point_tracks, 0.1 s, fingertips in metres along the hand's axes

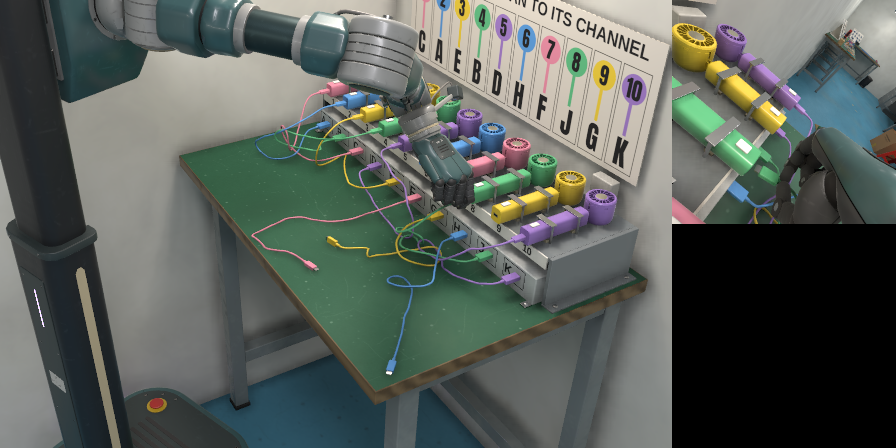R 209 -30 1463, 6 83 55, 60 41 -69, 0, tips 17 39 107, 19 52 108, 6 46 62, -10 43 55, -22 42 51. Base. Camera 892, 0 -83 -55
0: (452.4, 147.2, 1.397)
1: (447.0, 203.9, 1.470)
2: (454.8, 208.3, 1.456)
3 thumb: (0.017, 0.039, 0.107)
4 index: (0.019, 0.052, 0.108)
5 middle: (0.006, 0.046, 0.062)
6 ring: (-0.010, 0.043, 0.055)
7 little: (-0.022, 0.042, 0.051)
base: (0.000, 0.000, 0.000)

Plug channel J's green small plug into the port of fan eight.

0: (454.4, 146.6, 1.398)
1: (448.7, 203.1, 1.472)
2: (456.4, 207.6, 1.458)
3 thumb: (0.019, 0.049, 0.101)
4 index: (0.021, 0.042, 0.102)
5 middle: (0.006, 0.046, 0.063)
6 ring: (-0.011, 0.043, 0.055)
7 little: (-0.021, 0.042, 0.051)
